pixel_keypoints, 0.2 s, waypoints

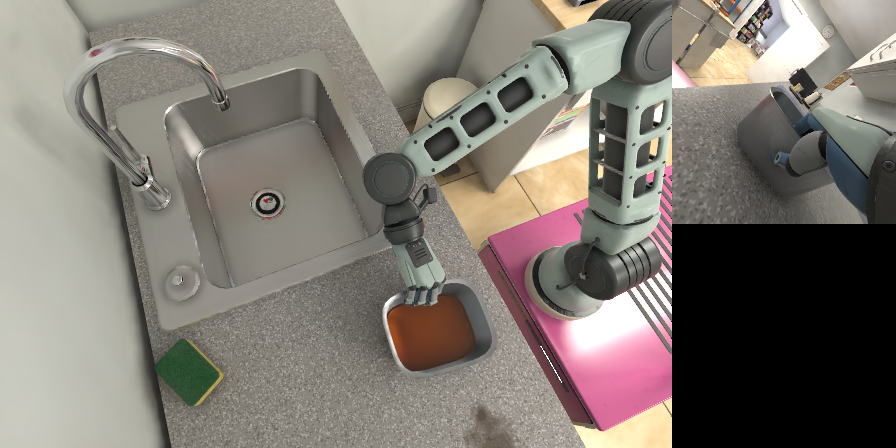R 152 121 667, 6 71 70, 45 60 -65, 0, tips 14 33 103, 17 44 105, 4 43 104, -10 40 102, -23 43 92. Camera 709, 0 -39 -92

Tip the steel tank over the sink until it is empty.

R597524467585591470592603470t502527485i499484492m500494497r501497498l501498499
